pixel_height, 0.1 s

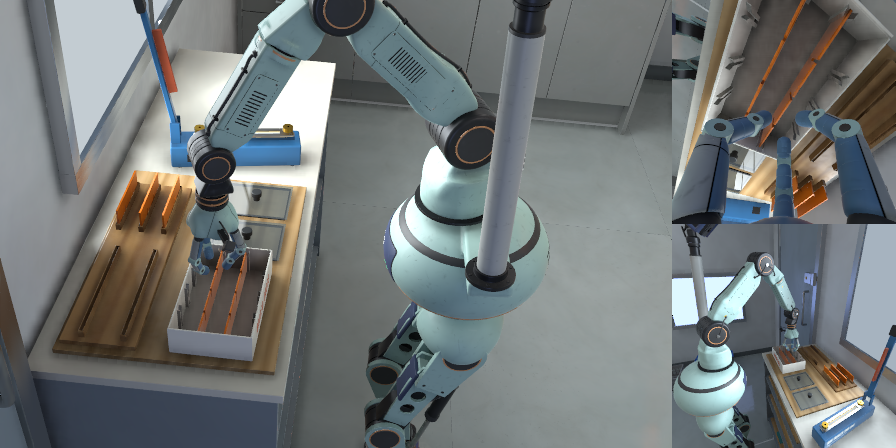R -168 1058 1152, -2 100 2, -100 -2 8, 32, tips 0 -24 147, 21 12 147, -20 12 147. Base. Camera 1184, 4 64 77, 100 -7 0

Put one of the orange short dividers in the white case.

R202242127500500500501t500500500i500500500m500500500 B500500500
